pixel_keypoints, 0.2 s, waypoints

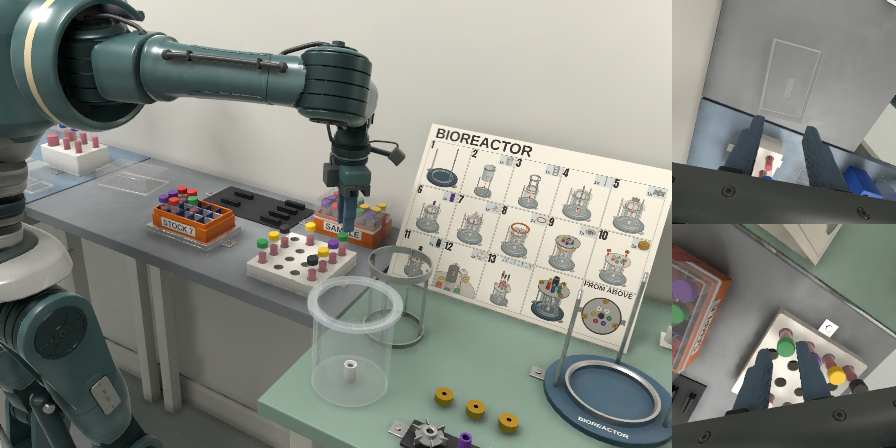R 18 -6 1099, -6 89 45, 26 45 -85, 25. L -497 -284 1372, -5 90 44, -35 40 -85, 40. Base. Camera 578, 5 -90 -44

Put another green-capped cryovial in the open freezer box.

R513404500505486500512502500 L282239500 B500500500
